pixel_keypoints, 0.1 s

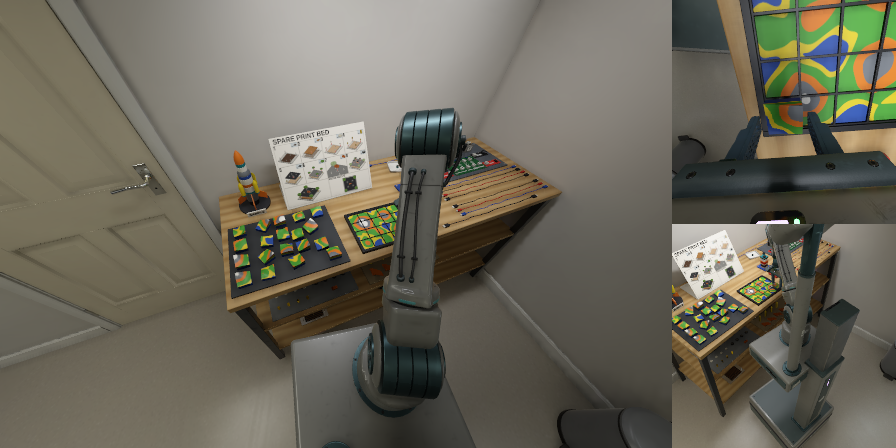R 295 8 880, 0 66 75, -33 -71 62, 55. Base. Camera 715, 0 -66 -75

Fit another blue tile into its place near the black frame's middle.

R583463483579508484568487485 B500500500
